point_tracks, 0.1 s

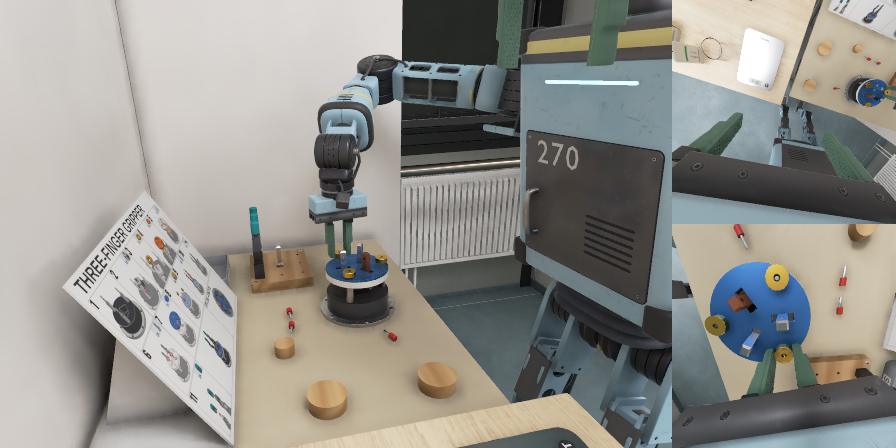R 7 55 921, 4 94 33, -94 15 -31, 24. L 204 -163 419, 4 94 33, -29 -31 91, 110. Base. Camera 473, -4 -94 -33
0: (336.4, 194.1, 0.881)
1: (348.0, 247.2, 0.928)
2: (328.5, 250.7, 0.914)
10: (564.6, -95.1, 0.379)
11: (504.4, 55.8, 0.478)
12: (605.9, 49.3, 0.360)
base: (0.000, 0.000, 0.000)

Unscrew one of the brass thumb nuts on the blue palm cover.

0: (336.4, 194.1, 0.881)
1: (344.1, 246.1, 0.935)
2: (332.3, 251.9, 0.907)
10: (564.4, -94.8, 0.379)
11: (504.2, 56.0, 0.478)
12: (605.7, 49.5, 0.360)
